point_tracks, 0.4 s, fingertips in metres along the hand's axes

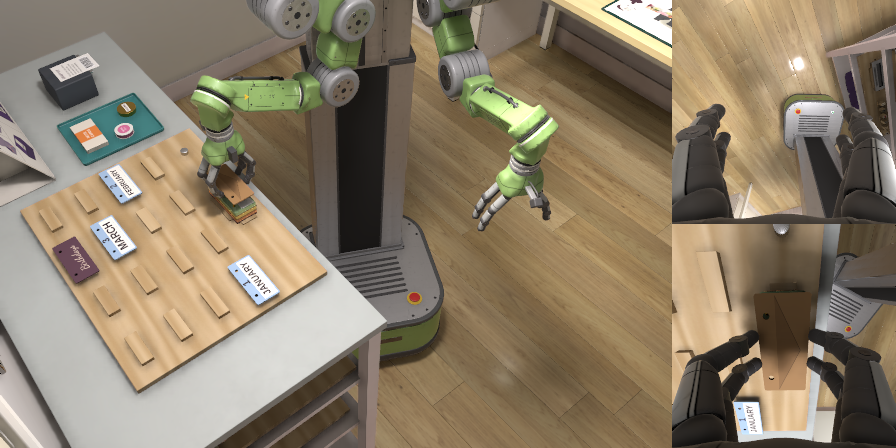R -249 -99 1663, 2 65 76, 79 -47 39, 54, tips 18 -35 147, 18 35 147, -18 35 147, -18 -35 147. L 387 -21 1569, 2 65 76, -98 16 -11, 126, tips 18 74 147, 18 -74 147, -18 -74 147, -18 74 147. Base. Camera 1285, -2 -65 -76
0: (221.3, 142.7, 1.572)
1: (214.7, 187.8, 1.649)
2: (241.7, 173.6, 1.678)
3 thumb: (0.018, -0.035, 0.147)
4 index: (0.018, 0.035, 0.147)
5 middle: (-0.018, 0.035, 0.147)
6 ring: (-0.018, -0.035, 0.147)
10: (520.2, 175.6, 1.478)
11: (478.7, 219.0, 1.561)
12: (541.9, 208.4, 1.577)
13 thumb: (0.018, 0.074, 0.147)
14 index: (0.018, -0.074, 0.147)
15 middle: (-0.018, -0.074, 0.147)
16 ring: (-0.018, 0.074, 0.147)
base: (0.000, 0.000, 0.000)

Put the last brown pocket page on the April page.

0: (221.9, 147.7, 1.583)
1: (218.1, 190.9, 1.663)
2: (239.5, 179.4, 1.686)
3 thumb: (0.018, -0.033, 0.147)
4 index: (0.018, 0.033, 0.146)
5 middle: (-0.018, 0.032, 0.146)
6 ring: (-0.018, -0.033, 0.146)
10: (520.1, 175.6, 1.478)
11: (478.6, 219.0, 1.561)
12: (541.8, 208.4, 1.577)
